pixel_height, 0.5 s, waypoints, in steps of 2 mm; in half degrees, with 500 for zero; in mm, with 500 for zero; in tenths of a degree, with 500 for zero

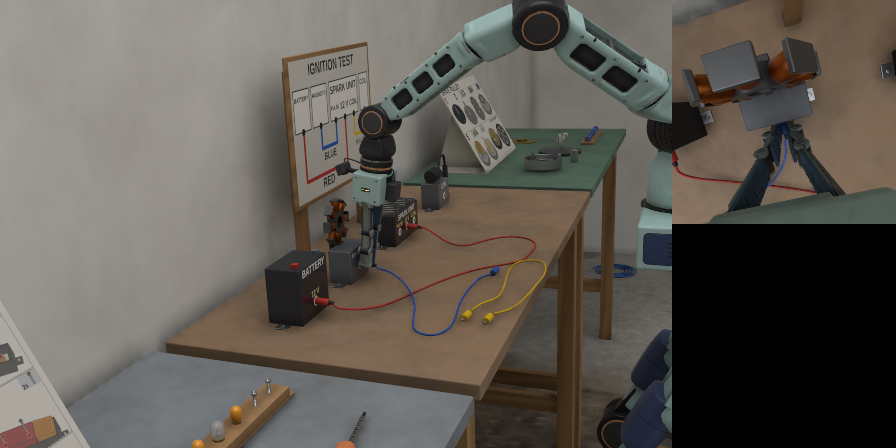R 32 505 1563, -14 99 6, 41 0 91, 11. Base. Camera 1414, -2 27 96, 100 7 0

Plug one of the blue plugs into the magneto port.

R367255455501500504489 B500500500
